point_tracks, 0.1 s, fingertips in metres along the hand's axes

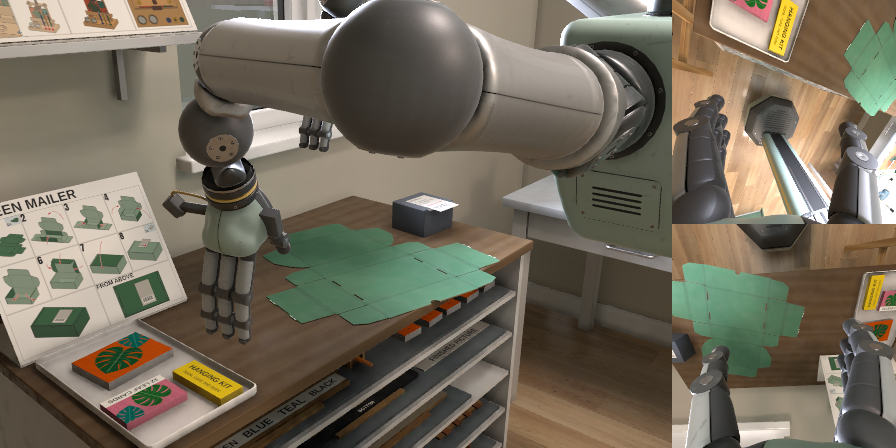R 11 -160 1176, 1 94 34, -65 26 -71, 126, tips 0 -75 145, 23 74 147, 0 74 147, -23 74 147. L -101 76 845, 10 74 66, 39 -64 66, 126, tips 0 76 145, 23 -74 147, 0 -74 147, -23 -74 147. Base. Camera 1382, -1 -94 -34
0: (340.7, 62.8, 1.135)
1: (366.9, 125.8, 1.228)
2: (313.2, 139.4, 1.124)
3 thumb: (0.000, -0.075, 0.145)
4 index: (0.023, 0.074, 0.147)
5 middle: (0.000, 0.074, 0.147)
6 ring: (-0.023, 0.074, 0.147)
10: (236.8, 211.3, 0.765)
11: (281.0, 244.3, 0.893)
12: (226.5, 325.3, 0.797)
13 thumb: (0.000, 0.076, 0.145)
14 index: (0.023, -0.074, 0.147)
15 middle: (0.000, -0.074, 0.147)
16 ring: (-0.023, -0.074, 0.147)
base: (0.000, 0.000, 0.000)

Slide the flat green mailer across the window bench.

0: (340.9, 62.7, 1.135)
1: (367.0, 125.8, 1.227)
2: (313.2, 139.3, 1.124)
10: (240.7, 215.1, 0.790)
11: (284.7, 238.5, 0.921)
12: (236.8, 322.7, 0.832)
